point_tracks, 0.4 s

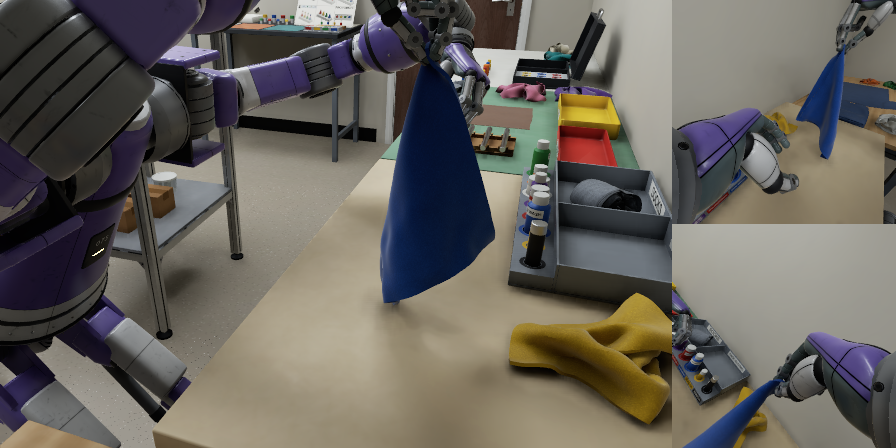R 102 -190 586, 43 83 36, 90 -42 -11, 0, tips 14 39 125, 23 52 126, 7 47 125, -10 43 56. L 168 -168 881, -43 90 2, -57 -29 77, 41, tips 15 -19 124, 23 -75 125, 6 -75 125, -10 -40 66. Base. Camera 455, 0 -89 -45
0: (386.1, -68.0, 0.543)
1: (421.6, 50.4, 0.587)
2: (438.8, 42.0, 0.585)
3: (0.014, 0.039, 0.125)
4: (0.023, 0.052, 0.126)
5: (0.007, 0.047, 0.125)
6: (-0.010, 0.043, 0.056)
10: (471.9, 51.3, 0.879)
11: (426.0, 116.2, 0.905)
12: (453.5, 121.8, 0.858)
13: (0.015, -0.019, 0.124)
14: (0.023, -0.075, 0.125)
15: (0.006, -0.075, 0.125)
16: (-0.010, -0.040, 0.066)
base: (0.000, 0.000, 0.000)

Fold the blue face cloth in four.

0: (386.1, -68.2, 0.543)
1: (421.4, 50.5, 0.587)
2: (438.9, 41.9, 0.585)
3: (0.018, 0.071, 0.110)
4: (0.020, 0.037, 0.119)
5: (0.004, 0.033, 0.117)
10: (471.8, 51.4, 0.879)
11: (425.9, 116.2, 0.905)
12: (453.5, 121.8, 0.858)
13: (0.015, -0.018, 0.124)
